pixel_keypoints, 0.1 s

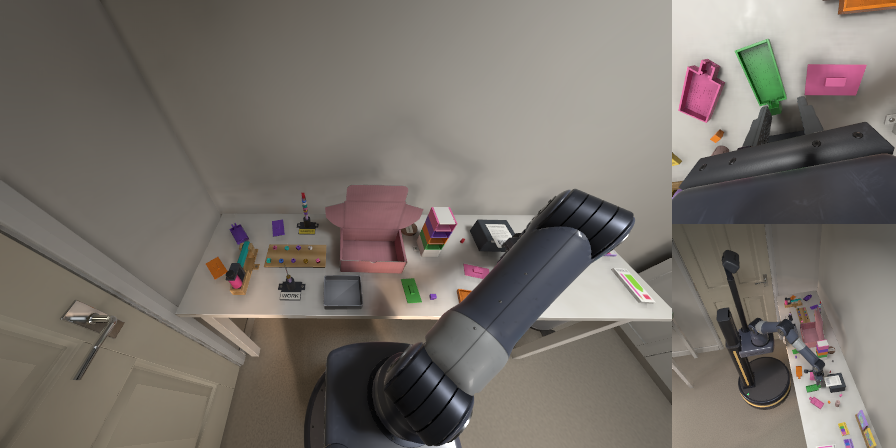R 609 137 793, 0 66 75, -100 4 -3, 40. Base. Head 0 49. Camera 752, 0 -66 -75

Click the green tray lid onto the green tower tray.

R685535465671564469655565469 B500500500 E501500
